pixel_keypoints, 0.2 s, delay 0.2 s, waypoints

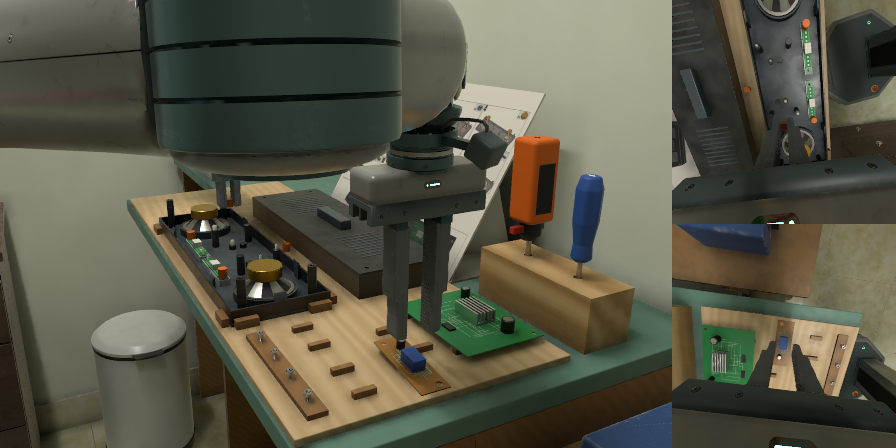R 81 101 655, 1 95 31, -90 14 -41, 30. L -175 -41 1031, 1 95 32, -90 15 -42, 12. Base. Camera 1167, -1 -95 -31

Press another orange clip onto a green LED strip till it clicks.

R579479501 L361398431360514434373511430 B500500500
